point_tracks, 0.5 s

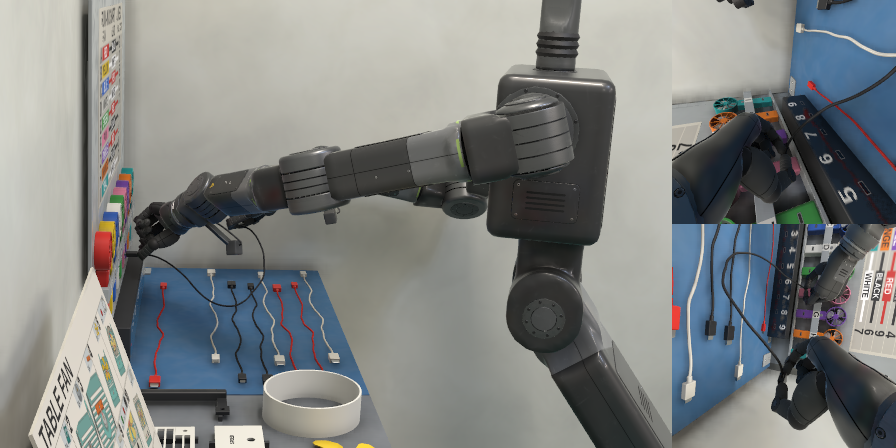R -206 3 2040, -60 48 64, -67 13 -73, 5, tips 18 33 106, 20 60 108, 6 45 62, -11 43 56, -22 42 51. L -373 58 1825, -80 60 8, 8 23 -97, 0, tips 20 -38 105, 19 -56 107, 6 -43 74, -10 -40 66, -22 -39 59. Base. Camera 601, 6 -97 -23
0: (267.9, 195.8, 1.963)
1: (240.2, 223.4, 2.049)
2: (231.2, 225.0, 2.031)
3: (0.018, 0.033, 0.106)
4: (0.020, 0.060, 0.108)
5: (0.006, 0.045, 0.062)
6: (-0.011, 0.043, 0.056)
7: (-0.022, 0.042, 0.051)
10: (185.2, 215.5, 1.816)
11: (133.8, 255.5, 1.815)
12: (135.1, 252.7, 1.835)
13: (0.020, -0.038, 0.105)
14: (0.019, -0.056, 0.107)
15: (0.006, -0.043, 0.074)
16: (-0.010, -0.040, 0.066)
17: (-0.022, -0.039, 0.059)
base: (0.000, 0.000, 0.000)

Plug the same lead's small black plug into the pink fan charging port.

0: (267.3, 196.0, 1.962)
1: (238.8, 223.9, 2.047)
2: (231.6, 225.2, 2.032)
3: (0.021, 0.043, 0.101)
4: (0.020, 0.049, 0.102)
10: (181.2, 217.1, 1.812)
11: (129.5, 257.1, 1.811)
12: (130.8, 254.3, 1.830)
13: (0.015, -0.037, 0.107)
14: (0.019, -0.056, 0.109)
16: (-0.010, -0.041, 0.066)
17: (-0.021, -0.039, 0.060)
